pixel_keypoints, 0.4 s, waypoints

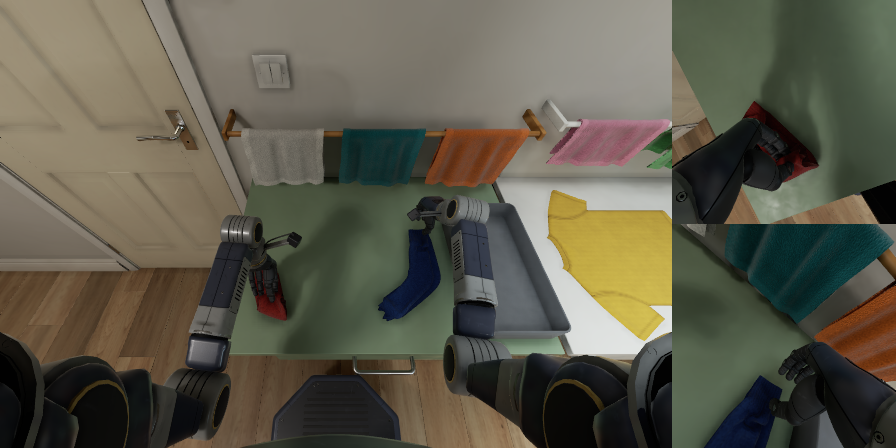R 262 1 830, 0 57 82, -5 -82 57, 37, tips 15 21 124, 21 73 125, 4 73 125, -13 73 122, -28 76 109. L -168 190 723, 10 97 22, 9 21 -97, 2, tips 16 -40 123, 21 -58 125, 4 -56 125, -13 -52 122, -27 -54 109. Base. Head 0 55. Camera 1559, 0 -57 -82

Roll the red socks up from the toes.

R597460500587513497583485503t500500500i500499500m500500500r500500500l500499500 L428539551435605529436602518t501482492i499512495m501505497r500501500l500501500 B500500500
